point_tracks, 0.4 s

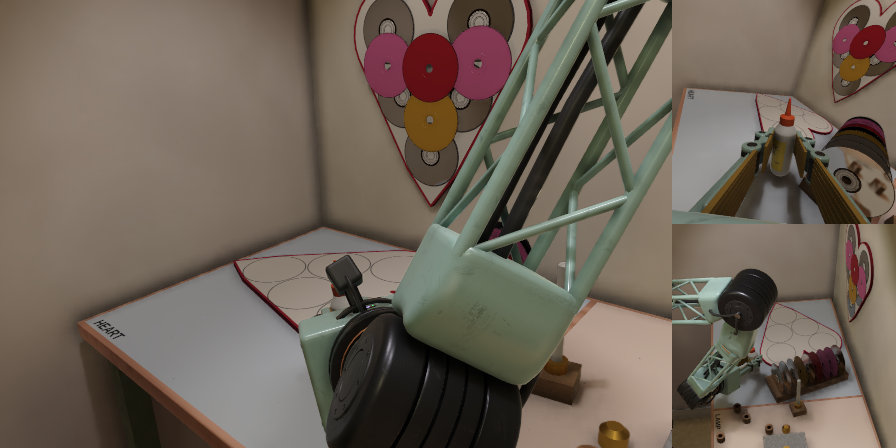R 17 115 639, -9 3 100, 96 -26 10, 35. Camera 411, -6 -94 -32
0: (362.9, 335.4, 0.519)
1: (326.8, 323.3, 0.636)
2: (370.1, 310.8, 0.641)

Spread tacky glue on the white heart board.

0: (349.7, 283.4, 0.572)
1: (329.5, 295.4, 0.688)
2: (359.3, 277.1, 0.693)
